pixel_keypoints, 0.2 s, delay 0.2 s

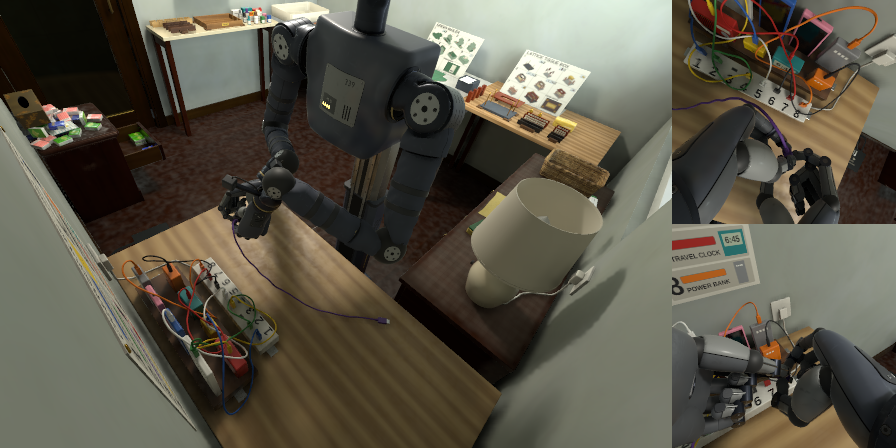R -278 -2 878, -20 98 3, -97 -19 -15, 3, tips 18 34 106, 18 58 108, 6 45 63, -10 43 56, -22 42 51. L -271 -9 864, -59 -10 80, 16 -99 0, 0, tips 15 -37 124, 16 -57 125, 7 -44 66, -10 -40 58, -21 -40 53. Base. Camera 856, 12 -68 -72

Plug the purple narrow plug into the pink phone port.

R407434500405498501393495499t500494500i500505499m500499500r500499500l500500500 L416500500t501488496i502511496m500499497r499498498l500499499 B500500500
